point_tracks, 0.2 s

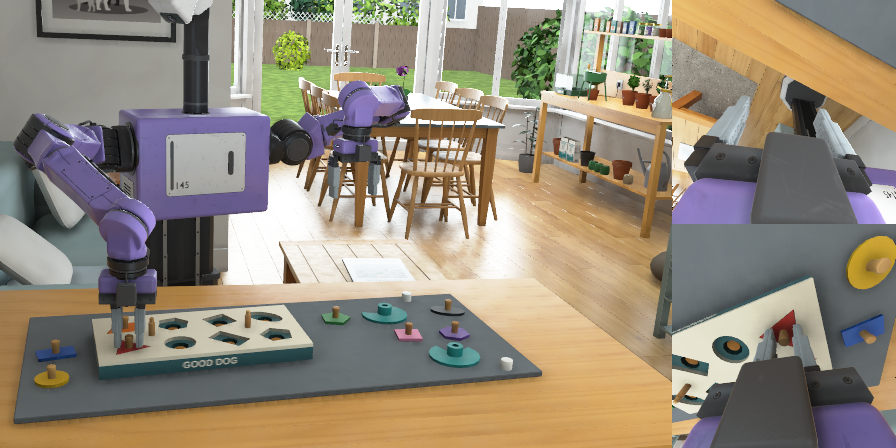R -366 203 1456, -5 96 26, -99 -1 -16, 26. L 40 -77 1925, -5 96 26, -88 8 -47, 94. Base. Camera 658, 5 -96 -26
0: (127.1, 273.3, 1.424)
1: (141.3, 337.5, 1.459)
2: (114.4, 337.8, 1.452)
10: (355.1, 139.0, 1.893)
11: (330.7, 191.5, 1.898)
12: (373.1, 188.4, 1.952)
base: (0.000, 0.000, 0.000)

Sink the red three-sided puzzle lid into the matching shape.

0: (124.3, 260.4, 1.416)
1: (138.6, 325.3, 1.451)
2: (111.5, 325.5, 1.444)
10: (355.0, 139.0, 1.894)
11: (330.7, 191.4, 1.898)
12: (373.0, 188.3, 1.952)
